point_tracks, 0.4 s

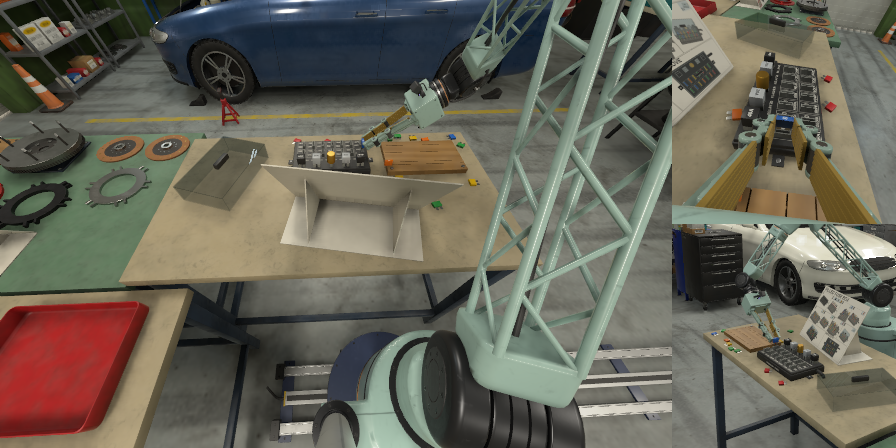R 124 -307 818, -79 39 48, -5 -82 58, 28. Camera 583, 0 -58 -82
0: (399.2, 118.9, 0.761)
1: (369.8, 142.9, 0.805)
2: (368.0, 135.1, 0.832)

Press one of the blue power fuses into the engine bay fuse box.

0: (398.4, 120.9, 0.767)
1: (369.1, 144.0, 0.813)
2: (367.6, 137.6, 0.836)
